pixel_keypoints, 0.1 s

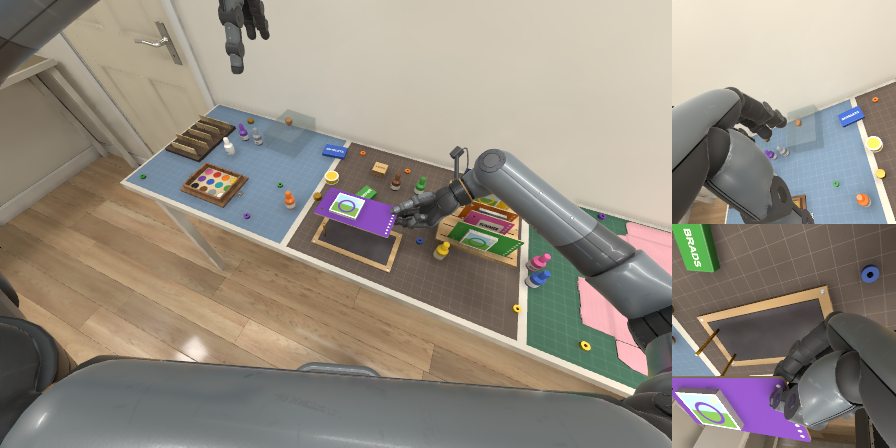R 146 -28 623, -99 15 -5, 5 57 82, 0, tips 17 42 122, 24 56 124, 6 54 124, -14 42 57. L -135 -273 386, 0 56 83, -7 83 -56, 96, tips 17 13 122, 29 -106 123, 6 -107 125, -18 -107 121. Base. Head 4 56. Camera 642, 0 -56 -83

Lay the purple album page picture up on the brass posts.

R603477521558484522556491522t505529485i499483492m500485491r500499500 L381099499 B500500500
